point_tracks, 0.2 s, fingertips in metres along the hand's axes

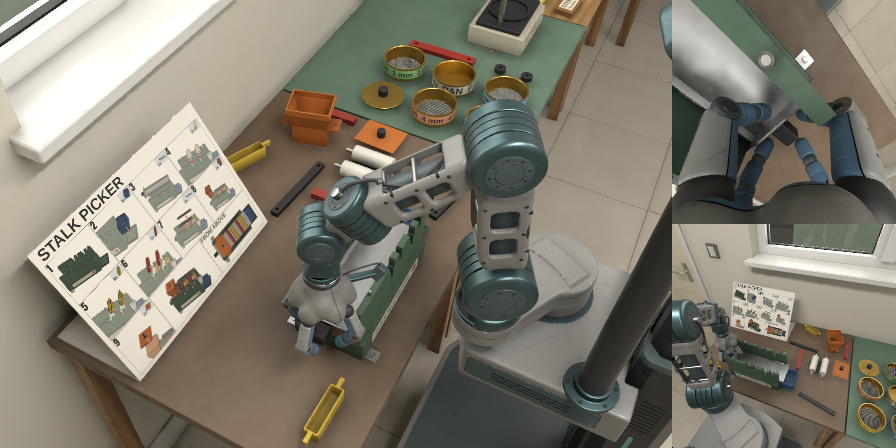R -22 185 1219, 0 65 76, -47 67 -58, 51, tips 0 -35 157, 34 0 157, 0 35 158, -34 0 157. Camera 1115, 0 -66 -75
0: (321.0, 289.9, 1.128)
1: (331.9, 315.0, 1.240)
2: (312.0, 346.3, 1.198)
3 thumb: (0.000, -0.035, 0.157)
4 index: (0.034, 0.000, 0.157)
5 middle: (0.000, 0.035, 0.158)
6 ring: (-0.034, 0.000, 0.157)

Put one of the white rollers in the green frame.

0: (320.8, 282.2, 1.112)
1: (330.8, 309.9, 1.222)
2: (312.7, 338.2, 1.185)
3 thumb: (0.000, -0.030, 0.157)
4 index: (0.029, 0.000, 0.157)
5 middle: (0.000, 0.029, 0.158)
6 ring: (-0.029, 0.000, 0.157)
